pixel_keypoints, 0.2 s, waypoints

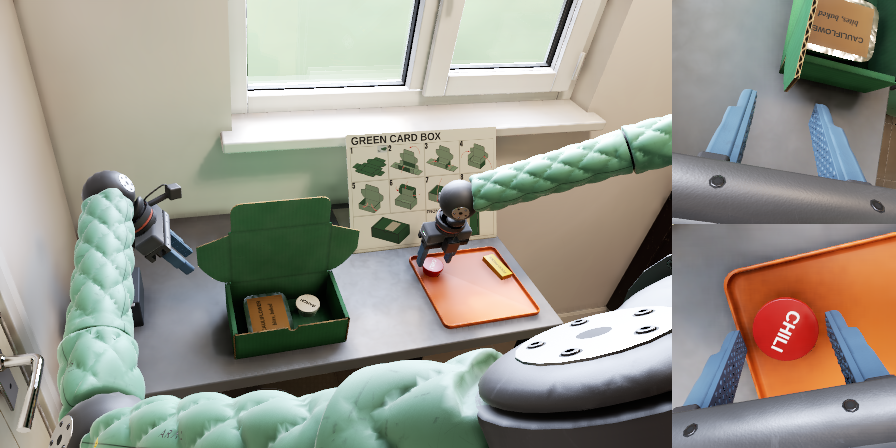R 243 87 1349, -13 67 73, 96 -10 27, 64. L -304 71 1106, 48 59 65, 27 60 -75, 44. Base. Camera 926, 9 -78 -62

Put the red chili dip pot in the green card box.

R608510508580560508610554508 L309499500351566500349536500 B500500500
